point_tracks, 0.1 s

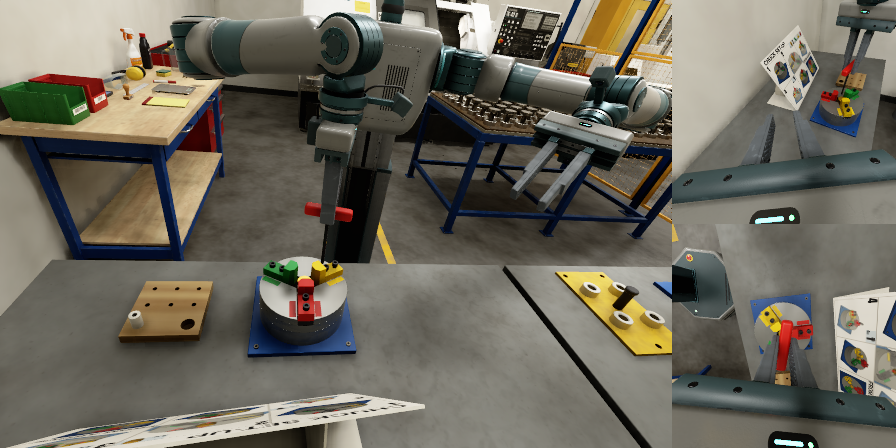R -13 -19 562, -12 82 56, -14 54 -83, 17. L 316 -46 521, -69 70 -20, -65 -48 58, 32. Base. Camera 567, 12 -82 -56
0: (335.9, 146.4, 0.495)
1: (329.4, 206.7, 0.578)
2: (326.0, 217.6, 0.547)
10: (570.3, 146.7, 0.545)
11: (514.0, 187.9, 0.537)
12: (546.7, 201.9, 0.506)
base: (0.000, 0.000, 0.000)

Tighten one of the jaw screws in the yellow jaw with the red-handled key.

0: (338.1, 144.9, 0.509)
1: (327.7, 206.2, 0.583)
2: (331.9, 212.1, 0.568)
10: (570.2, 146.4, 0.545)
11: (514.0, 187.6, 0.537)
12: (546.7, 201.5, 0.506)
